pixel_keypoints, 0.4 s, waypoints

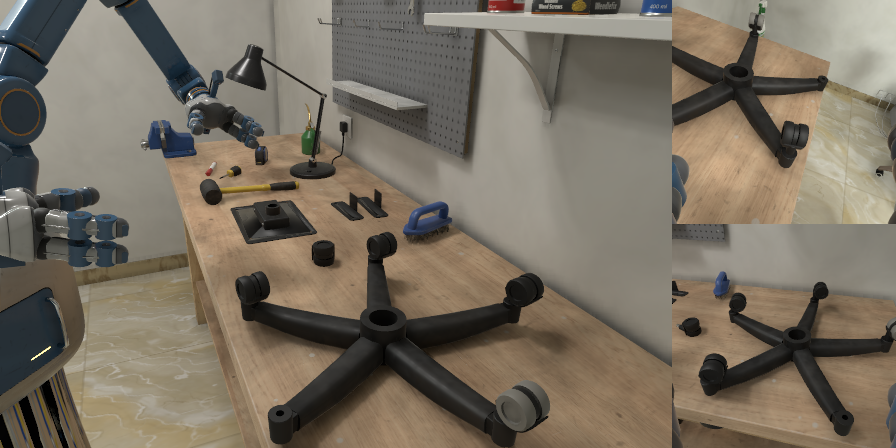R -277 -8 580, 81 -7 58, 56 37 -74, 115, tips 0 -72 116, 15 70 117, -15 70 117. L -224 -188 1027, 53 60 -60, -74 -1 -67, 109, tips 0 66 117, 15 -66 119, -15 -66 119. Camera 1447, -1 -92 -40

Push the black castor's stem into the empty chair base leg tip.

R137500500 L392328484403378505435396521t500498498i500503499m500503499
